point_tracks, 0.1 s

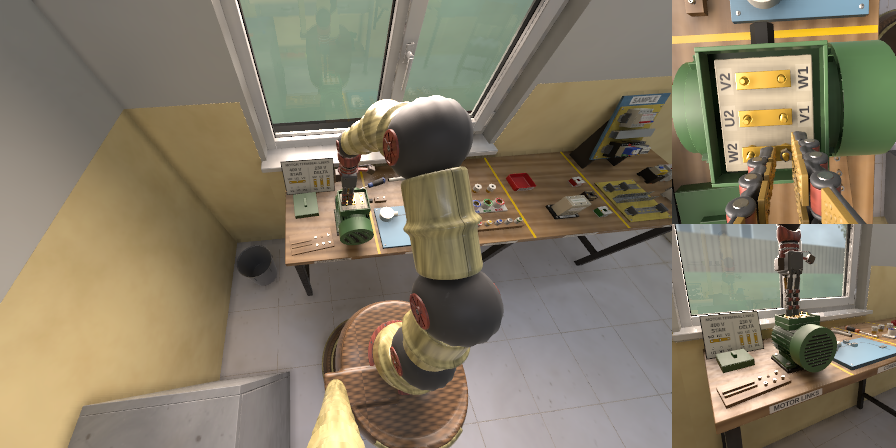R 43 -101 925, 0 52 85, 10 85 -52, 14. Camera 950, 0 -51 -86
0: (346.8, 178.5, 0.823)
1: (345.0, 195.3, 0.934)
2: (346.0, 201.8, 0.917)

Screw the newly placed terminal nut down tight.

0: (346.6, 179.0, 0.824)
1: (342.8, 196.3, 0.934)
2: (347.8, 201.7, 0.920)
